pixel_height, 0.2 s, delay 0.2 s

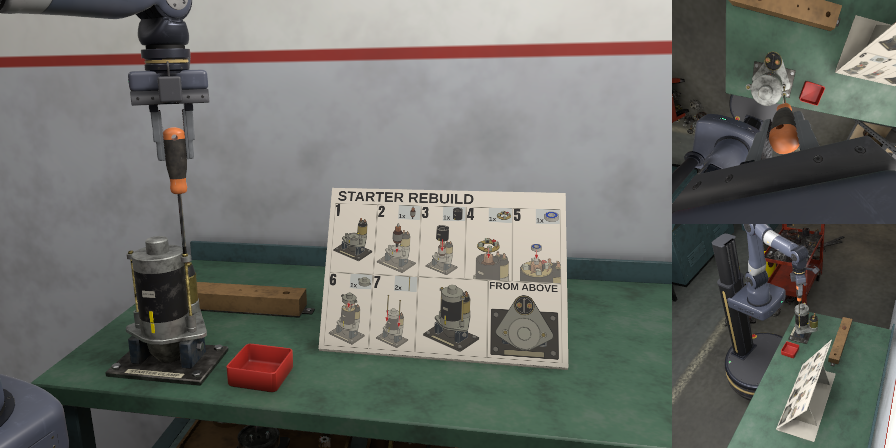R -250 128 889, 0 100 0, 95 0 30, 31. Camera 495, -1 27 96, 100 2 0

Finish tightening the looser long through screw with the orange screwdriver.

R176153363500552501492
